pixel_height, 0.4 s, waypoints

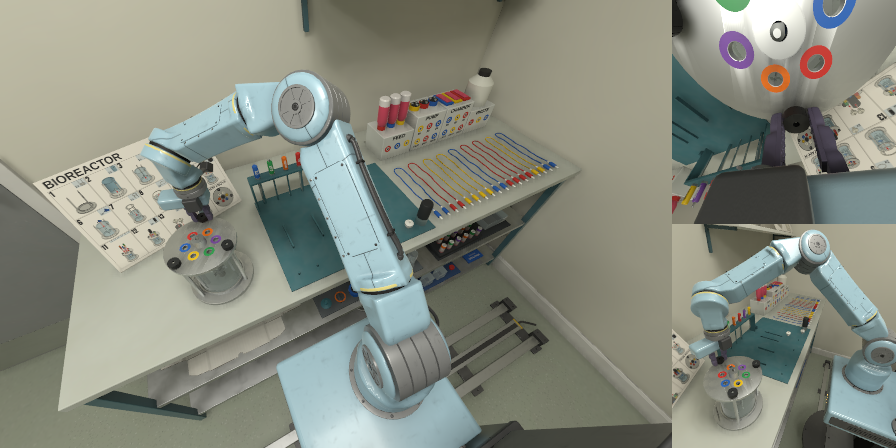R -334 518 449, 0 100 0, -98 0 -19, 24. Base. Camera 710, 0 78 63, 100 0 0

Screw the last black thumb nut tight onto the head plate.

R204217192500590500476 B500500500
